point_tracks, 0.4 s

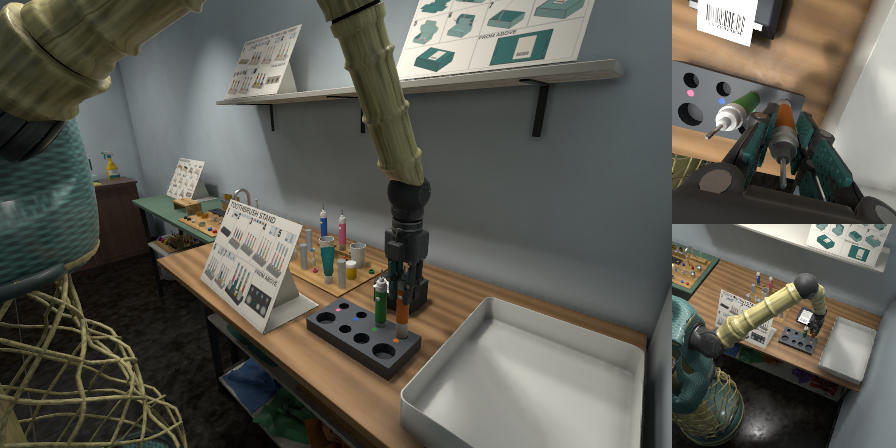R 154 151 717, 3 95 33, 71 21 -67, 25. Base. Camera 1335, -2 -95 -32
0: (405.3, 240.7, 0.678)
1: (394.6, 286.3, 0.732)
2: (411.6, 293.3, 0.701)
base: (0.000, 0.000, 0.000)

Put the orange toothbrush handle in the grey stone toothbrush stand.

0: (405.1, 243.0, 0.679)
1: (399.0, 290.1, 0.726)
2: (406.6, 293.3, 0.712)
